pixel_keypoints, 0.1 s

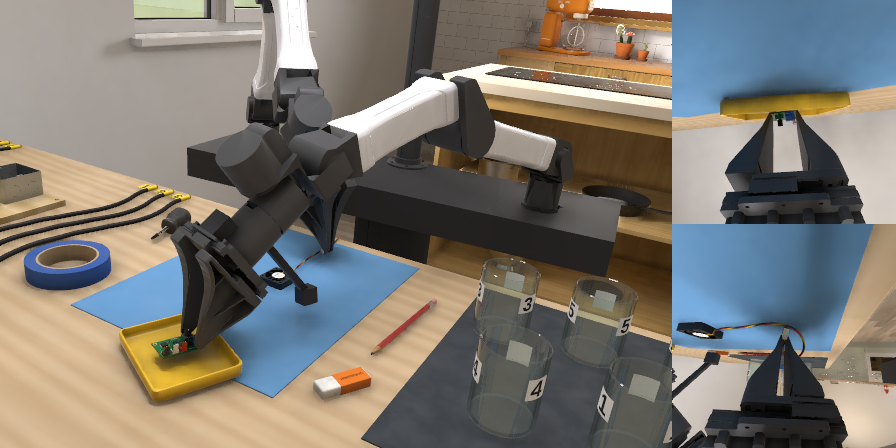R -15 34 957, 37 91 -21, 77 -17 61, 3. L -159 125 686, -64 72 -28, 66 33 -68, 29. Camera 404, 7 -93 -37

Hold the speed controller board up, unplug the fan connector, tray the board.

R463430500485532502494528498 L431548500369673505353651495
